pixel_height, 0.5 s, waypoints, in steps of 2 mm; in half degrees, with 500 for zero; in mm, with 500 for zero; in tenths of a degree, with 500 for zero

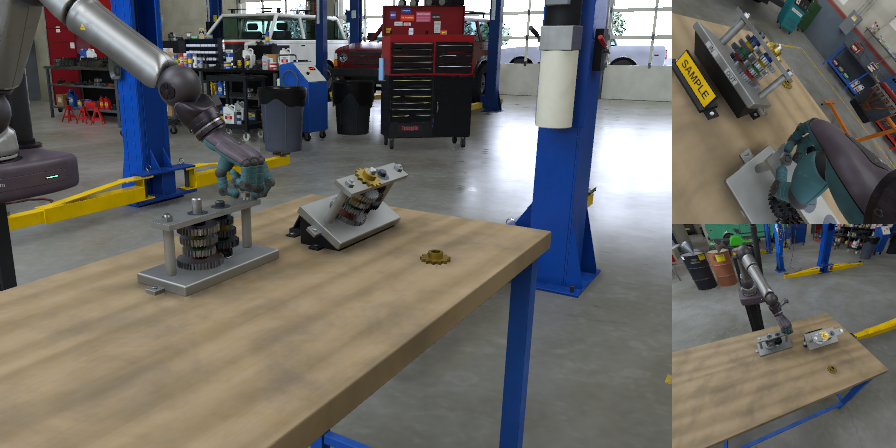R -172 285 1193, -2 100 -1, 98 2 -18, 11, tips 17 29 106, 17 66 108, 6 44 74, -10 40 66, -21 39 59. Base. Camera 1256, 0 27 96, 100 0 0

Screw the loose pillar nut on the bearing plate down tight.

R245196489502371499499t500500500i500500500m500500500r500500499l501500500 B500500500
